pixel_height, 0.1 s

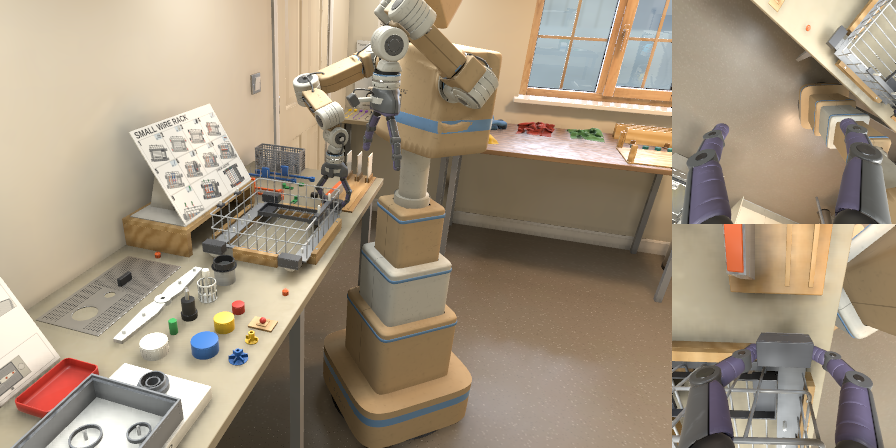R 14 661 1562, 0 100 2, 95 0 -30, 54, tips 0 -35 146, 0 36 146. L 113 328 1059, 0 100 0, -38 0 92, 126, tips 0 75 146, 0 -74 147. Base. Camera 725, 1 43 90, 100 -3 0

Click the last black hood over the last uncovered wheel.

R332202060500500500485t500531490i500455482 L380153396 B500500500
